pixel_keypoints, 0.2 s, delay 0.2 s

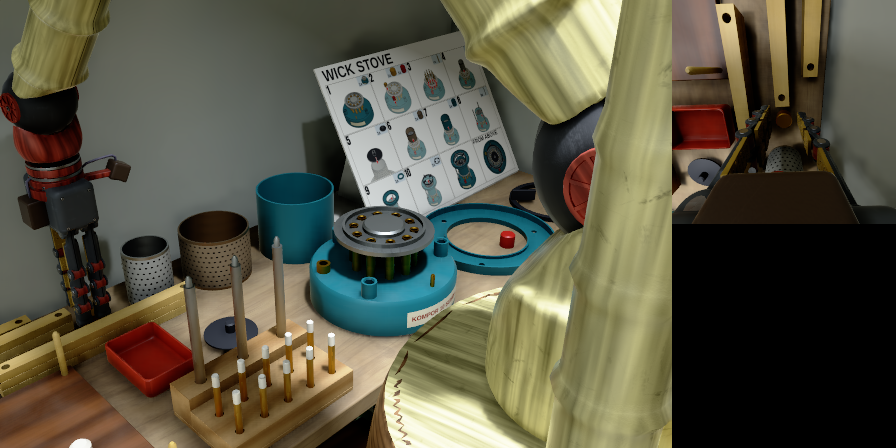R -342 101 937, 1 89 46, -71 -32 63, 40. Camera 564, -1 -89 -46

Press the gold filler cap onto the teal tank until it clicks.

R233504505255628515243613496
